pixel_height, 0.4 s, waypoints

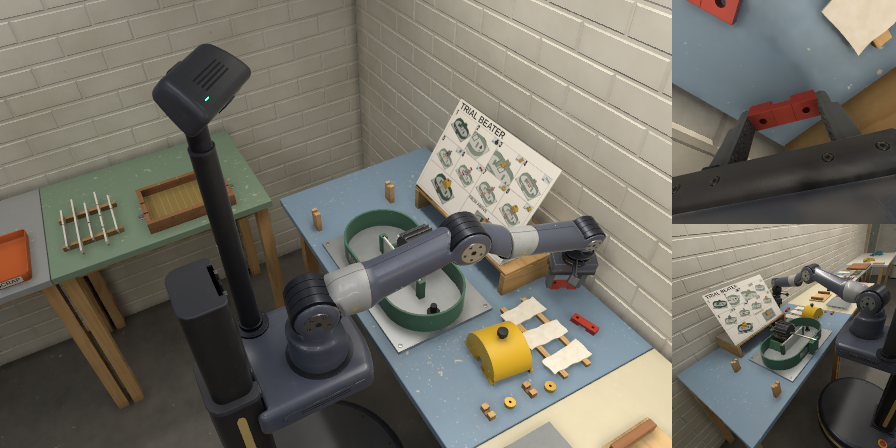R 534 1171 1002, 1 99 17, -100 0 6, 67. Base. Camera 1212, -5 67 74, 100 7 0

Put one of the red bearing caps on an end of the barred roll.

R556261131500486500490 B500500500
